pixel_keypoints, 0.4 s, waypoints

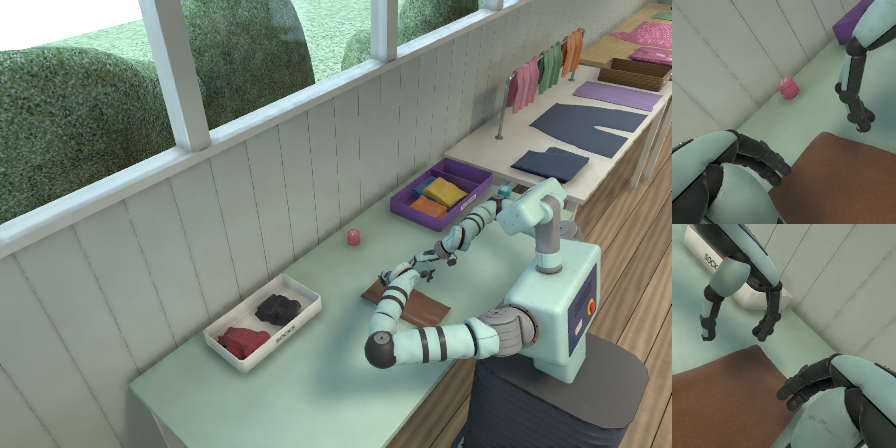R 288 182 1705, -11 88 45, -92 -27 29, 52, tips 12 7 104, 18 72 106, 3 72 106. L 190 217 1665, 17 67 72, 55 54 -63, 52, tips 12 -7 105, 18 -72 105, 3 -72 105. Base. Camera 1267, -5 -80 -59

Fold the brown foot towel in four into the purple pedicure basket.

R587533513589585509568570516t500498500i500501500m500501500 L560571500572610502553590502t500500500i500499500m500498500 B500500500
